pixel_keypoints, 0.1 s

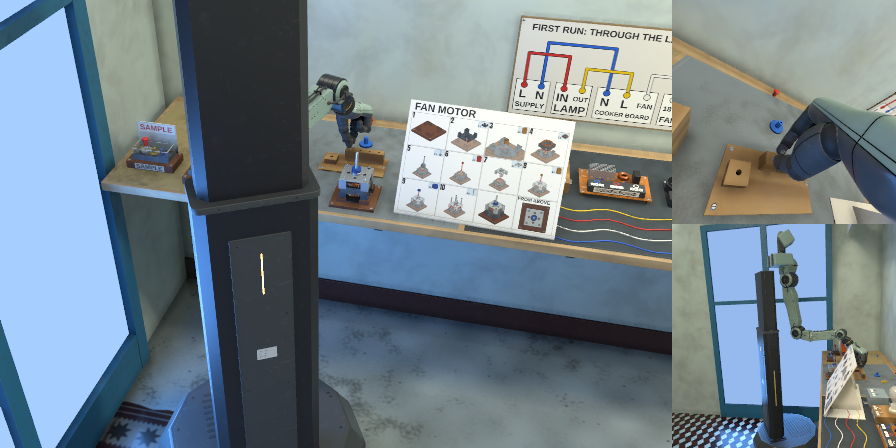R 45 -243 2254, 2 78 62, 54 -53 65, 0, tips 20 45 148, 22 65 149, 8 53 77, -13 50 69. Base. Camera 1183, 1 -81 -58

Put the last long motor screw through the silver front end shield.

R514318499512375498516369500t501504498i501496499m500501499r500501499 B500500500
